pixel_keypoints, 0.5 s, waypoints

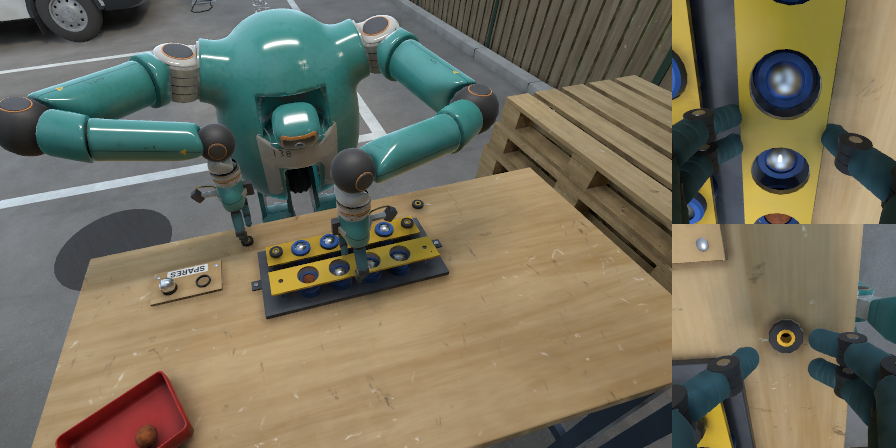R -217 13 851, 5 71 70, -23 -67 70, 34, tips 0 -26 145, 12 25 147, -12 25 147. L 39 80 745, 5 70 71, 25 68 -69, 52, tips 0 34 145, 12 -35 146, -12 -35 146. Base. Camera 1493, -5 -71 -70

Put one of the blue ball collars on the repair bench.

R402440444416519442414488458t500492500i500508500m500508500 L545472487547552495538522482t500470490i500526493m500525494 B499500500
